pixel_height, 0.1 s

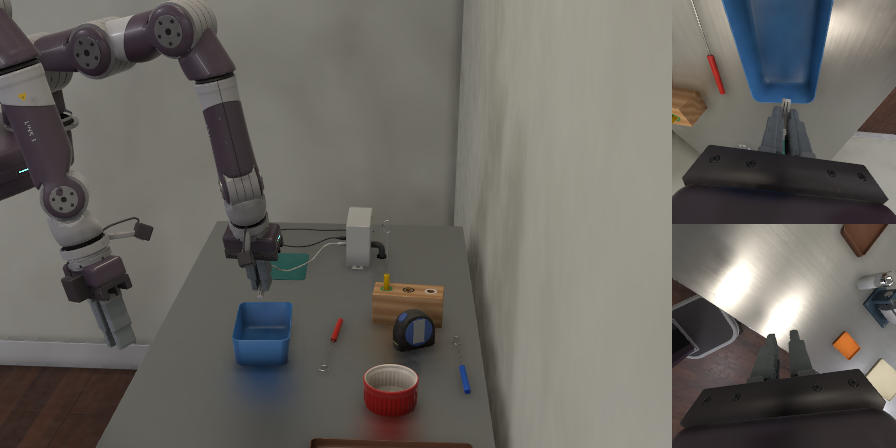R -318 642 1194, 27 96 -8, 68 -25 -69, 18. L -140 714 1539, 10 95 31, -98 3 22, 10. Base. Camera 817, 0 36 93, 100 0 0

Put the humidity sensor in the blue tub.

R119336175500500500500 L268285103513500498490 B500500500
